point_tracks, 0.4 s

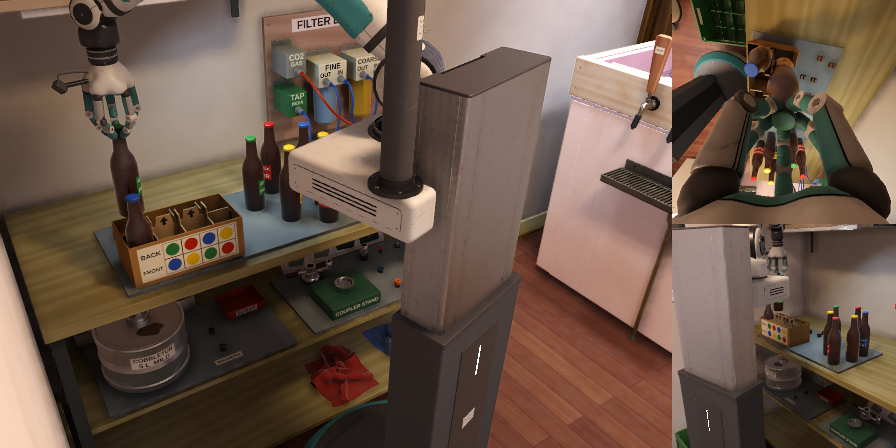R -473 -204 1339, 0 85 52, 22 -51 83, 20, tips 0 -19 146, 17 -6 147, 11 14 146, -11 14 147, -18 -6 146. Base. Camera 888, 1 -85 -52
0: (105.8, 74.5, 1.276)
1: (111.5, 132.3, 1.322)
2: (121.1, 125.1, 1.356)
3: (0.000, -0.019, 0.146)
4: (0.017, -0.006, 0.147)
5: (0.011, 0.014, 0.146)
6: (-0.011, 0.014, 0.147)
7: (-0.018, -0.006, 0.146)
base: (0.000, 0.000, 0.000)

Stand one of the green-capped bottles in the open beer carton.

0: (101.9, 76.1, 1.272)
1: (109.3, 132.8, 1.324)
2: (115.4, 128.3, 1.345)
3: (0.000, -0.004, 0.138)
4: (-0.004, 0.002, 0.133)
5: (-0.002, -0.003, 0.133)
6: (0.003, -0.004, 0.134)
7: (0.001, 0.000, 0.134)
